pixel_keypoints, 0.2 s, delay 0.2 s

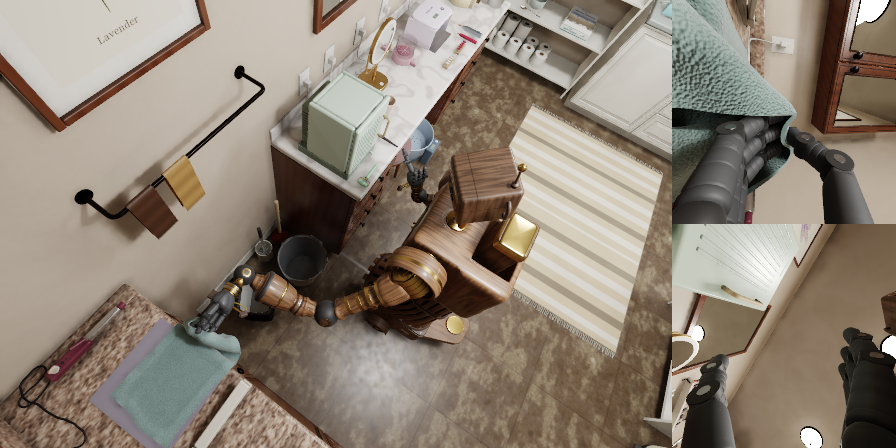R 330 -269 1463, -32 -55 -77, 32 71 -63, 126, tips 0 -75 145, 23 74 147, 0 74 147, -23 74 147. L -438 343 1089, -45 68 -58, 20 -56 -81, 3, tips 0 10 144, 23 -8 147, 0 -11 147, -23 -8 147. Camera 2105, 10 -42 -90

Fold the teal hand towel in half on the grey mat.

R578433500t500500500i500500500m500500500r500500500 L374625462353676483354676477t500499500i500500500m500502499r500500500
